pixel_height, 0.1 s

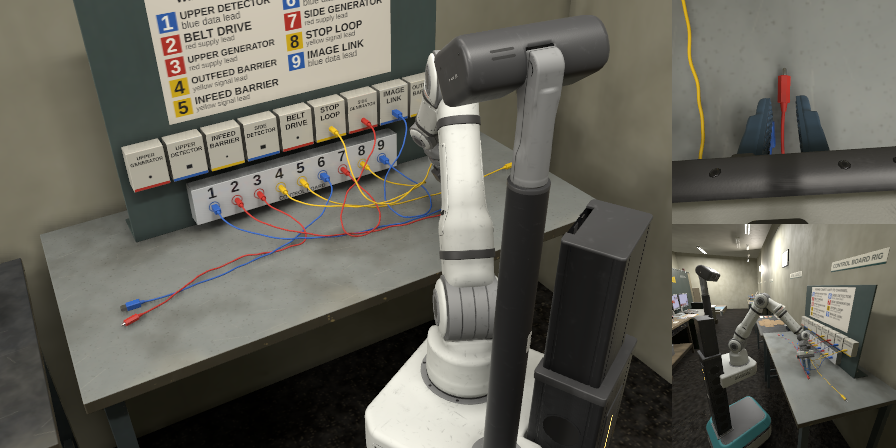R 276 877 1490, 45 87 22, 45 0 -90, 21. Base. Camera 936, -3 54 84, 100 6 0

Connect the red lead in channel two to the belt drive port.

R467195038500508500500 B500500500
